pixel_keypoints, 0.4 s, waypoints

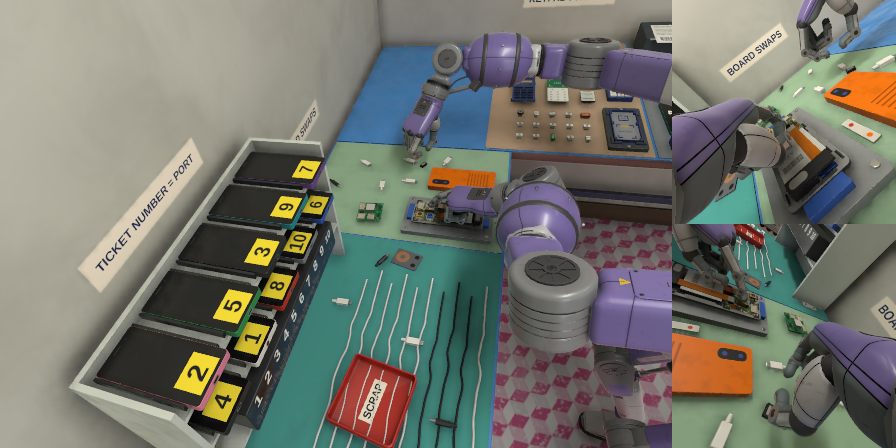R 217 -174 1059, 13 70 70, -72 56 -42, 8, tips 18 30 106, 18 63 108, 6 43 72, -10 40 63. L 261 -5 929, -9 57 82, 85 47 -23, 0, tips 33 -78 94, 29 -110 121, 5 -40 64, -10 -37 59. Base. Camera 719, -15 -68 -71

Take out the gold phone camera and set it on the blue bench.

R583363437586421446580434438t499500500m500500503r500500502 L635447509623503505614498506t500499500i498518504m500500500r500500500 B500500500
